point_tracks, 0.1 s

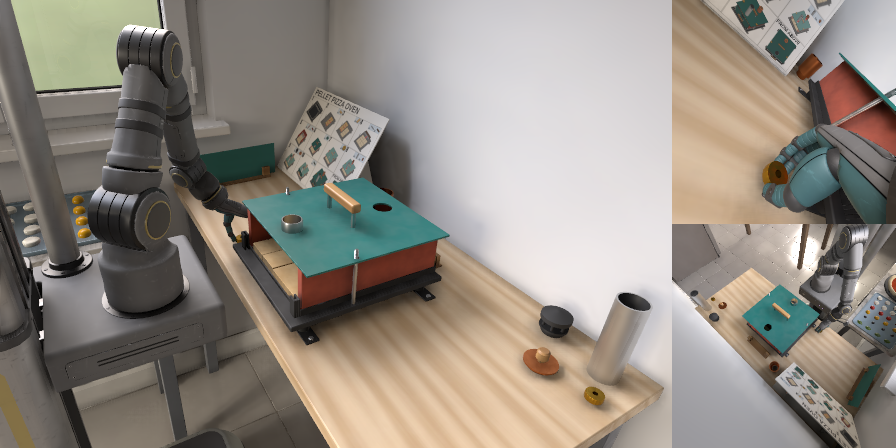R -235 33 1143, -3 88 48, 98 -5 16, 22, tips 13 21 104, 18 56 105, 3 55 104. Base. Camera 601, 4 -88 -48
0: (237.5, 192.6, 1.085)
1: (232.2, 236.8, 1.139)
2: (249.3, 235.9, 1.146)
3: (0.013, 0.021, 0.104)
4: (0.018, 0.056, 0.105)
5: (0.003, 0.055, 0.104)
base: (0.000, 0.000, 0.000)

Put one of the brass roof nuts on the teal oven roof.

0: (237.2, 190.5, 1.082)
1: (235.0, 234.8, 1.137)
2: (245.9, 234.2, 1.142)
3: (0.014, 0.036, 0.100)
4: (0.018, 0.045, 0.102)
5: (0.004, 0.051, 0.104)
